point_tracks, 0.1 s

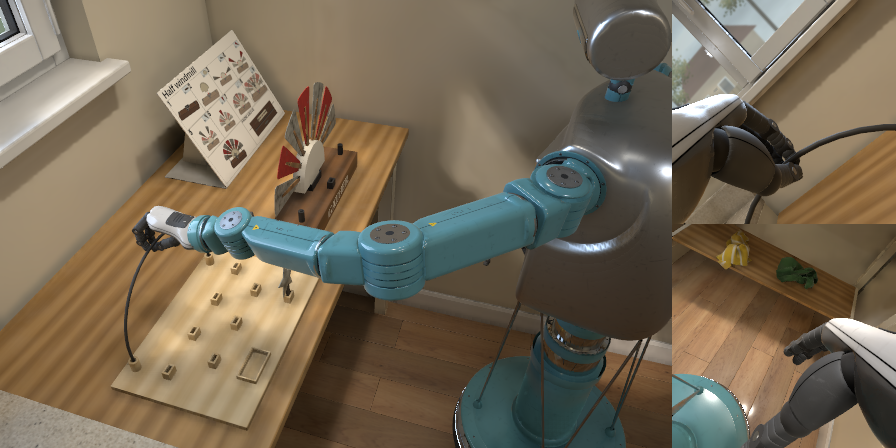R 454 98 1479, 17 94 31, -87 0 50, 96, tips 15 -12 123, 21 106 124, 4 106 125. L -348 37 1069, -57 49 66, 76 61 21, 0, tips 16 -40 124, 21 -50 121, 4 -50 122. Base. Camera 1736, -2 -76 -65
0: (504.4, 217.4, 1.443)
1: (531.1, 261.2, 1.450)
2: (486.0, 259.6, 1.508)
3: (0.015, -0.012, 0.123)
4: (0.021, 0.106, 0.124)
5: (0.004, 0.106, 0.125)
10: (175.5, 211.1, 0.989)
11: (155.7, 246.0, 1.071)
12: (147.0, 239.6, 1.066)
13: (0.016, -0.040, 0.124)
14: (0.021, -0.050, 0.121)
15: (0.004, -0.050, 0.122)
base: (0.000, 0.000, 0.000)

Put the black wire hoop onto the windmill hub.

0: (504.5, 217.3, 1.442)
1: (531.2, 261.1, 1.450)
2: (486.1, 259.5, 1.508)
10: (176.0, 207.3, 0.983)
11: (156.2, 242.7, 1.064)
12: (147.2, 236.2, 1.060)
13: (0.017, -0.045, 0.122)
14: (0.020, -0.045, 0.119)
